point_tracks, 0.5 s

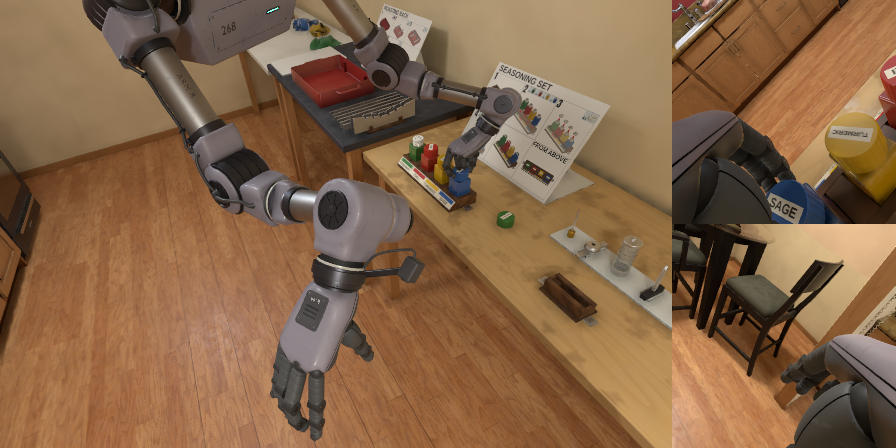R 5 205 513, 20 81 55, -63 54 -56, 96, tips 15 -12 123, 26 105 124, 5 106 125, -16 106 122, -40 102 103. L 364 -156 1199, 14 76 63, 98 -19 2, 37, tips 16 -20 124, 23 -71 125, 5 -71 125, -12 -42 56, -28 -40 51. Base. Camera 809, -13 -75 -64
0: (316.6, 321.4, 0.447)
1: (365.8, 353.3, 0.545)
2: (307.8, 424.3, 0.480)
3: (0.015, -0.012, 0.123)
4: (0.026, 0.105, 0.124)
5: (0.005, 0.106, 0.125)
6: (-0.016, 0.106, 0.122)
7: (-0.040, 0.102, 0.103)
10: (461.9, 132.6, 1.123)
11: (469.0, 167.8, 1.199)
12: (450.0, 171.5, 1.198)
13: (0.016, -0.020, 0.124)
14: (0.023, -0.071, 0.125)
15: (0.005, -0.071, 0.125)
16: (-0.012, -0.042, 0.056)
17: (-0.028, -0.040, 0.051)
base: (0.000, 0.000, 0.000)

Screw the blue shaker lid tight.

0: (316.5, 321.5, 0.446)
1: (365.8, 353.2, 0.545)
2: (307.8, 424.4, 0.480)
10: (462.7, 132.7, 1.121)
11: (466.9, 168.7, 1.196)
12: (452.4, 170.4, 1.199)
13: (0.016, -0.034, 0.121)
14: (0.022, -0.064, 0.124)
15: (0.005, -0.063, 0.123)
16: (-0.012, -0.043, 0.055)
17: (-0.028, -0.041, 0.051)
